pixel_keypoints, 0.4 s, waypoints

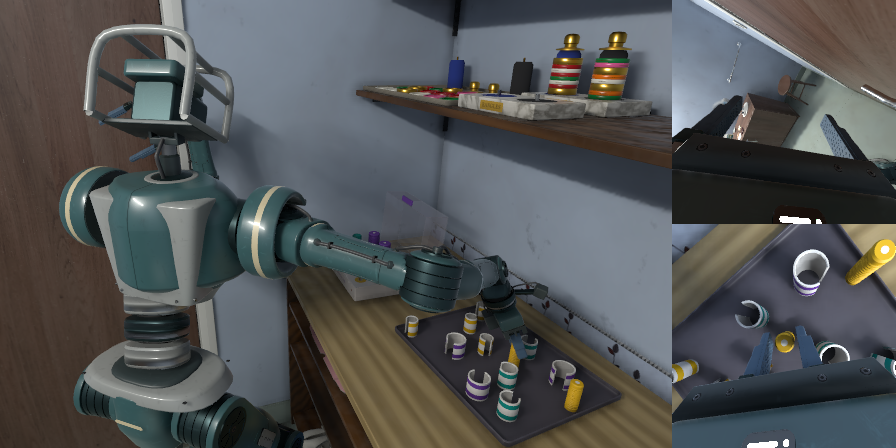R 409 277 982, 42 85 32, -3 36 -93, 33. L -567 -220 1142, -88 48 -5, 34 68 65, 110. Base. Camera 667, 1 -93 -36

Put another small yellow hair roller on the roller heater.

R663619500676673494683689506 L325341500
